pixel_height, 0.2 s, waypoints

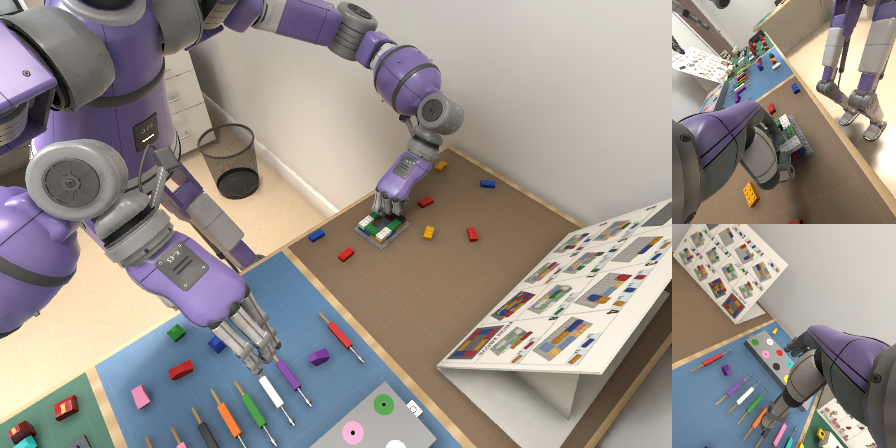R -140 430 231, 0 100 0, 85 0 -52, 96, tips 15 -12 123, 21 106 124, 4 106 125, -13 107 122. L 96 631 597, 0 100 0, 73 0 68, 4, tips 18 -32 107, 19 -59 109, 6 -45 63, -11 -43 56. Base. Camera 655, -3 75 67, 100 4 0

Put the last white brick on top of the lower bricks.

R230321225 L390213016500499500496t500494496i501509495m500501501r500500500 B500500500
